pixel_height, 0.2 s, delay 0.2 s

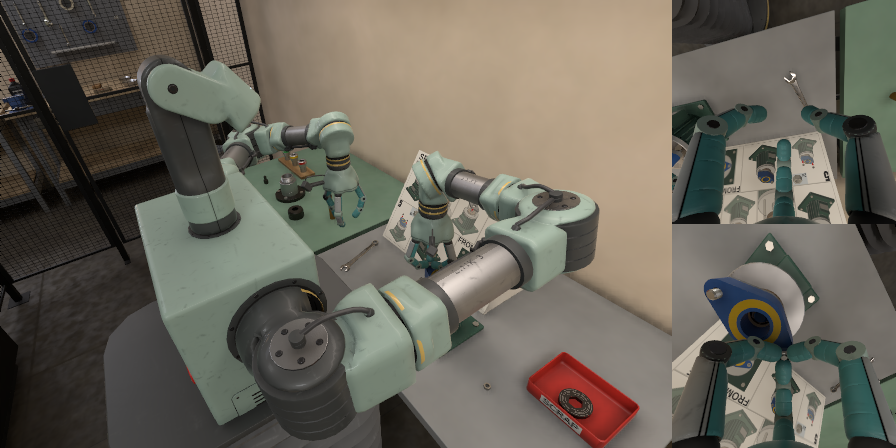R 159 596 663, 0 100 0, -74 0 67, 8, tips 0 -12 132, 10 7 132, -11 5 132. L -35 558 848, 0 100 -1, -74 1 67, 44, tips 0 30 147, 26 -15 146, -26 -15 146. Base. Camera 758, -6 57 82, 99 10 0

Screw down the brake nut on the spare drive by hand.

R429265162500428500506t500496500i503502500m496501500 L343215199500500500501t500500500i500500500m500500500 B500500500
